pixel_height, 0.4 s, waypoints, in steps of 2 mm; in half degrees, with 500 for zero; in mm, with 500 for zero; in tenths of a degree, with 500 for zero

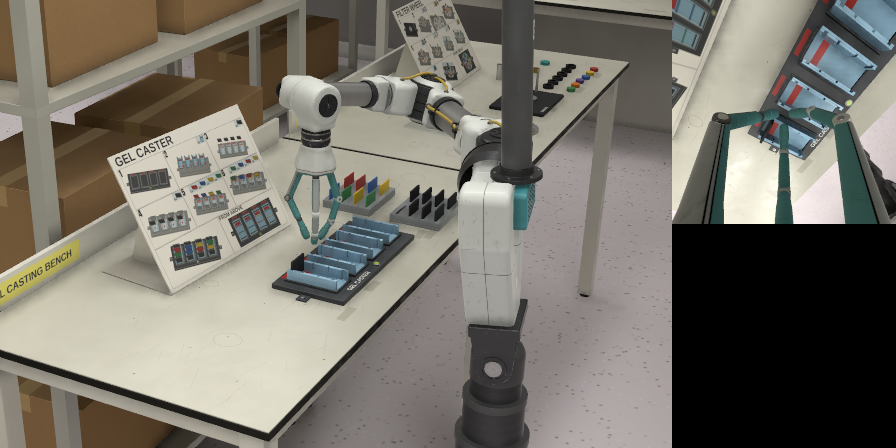R -34 968 2104, -1 100 -1, 89 1 -45, 19, tips 0 -16 199, 13 8 199, -14 8 200. Base. Camera 1953, 1 41 91, 100 -1 0

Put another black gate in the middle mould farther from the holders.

R355209492501500499501t500500500i500500500m500500499 B500500500
